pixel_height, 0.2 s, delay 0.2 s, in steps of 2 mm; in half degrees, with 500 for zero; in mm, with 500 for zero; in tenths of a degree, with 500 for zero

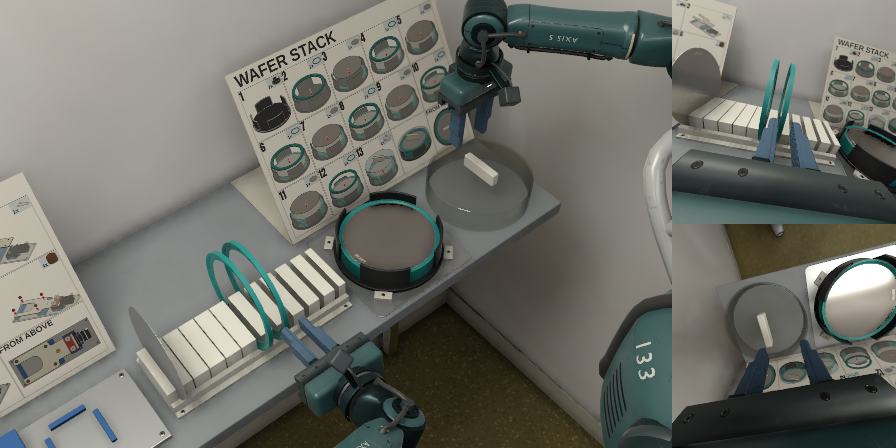R 193 879 986, -1 100 0, -78 -1 -62, 44. L -74 939 646, -61 12 78, 79 0 61, 18. Base. Camera 1920, -2 74 67, 100 2 0

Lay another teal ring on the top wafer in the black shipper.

R468131521 L286322489500500500500
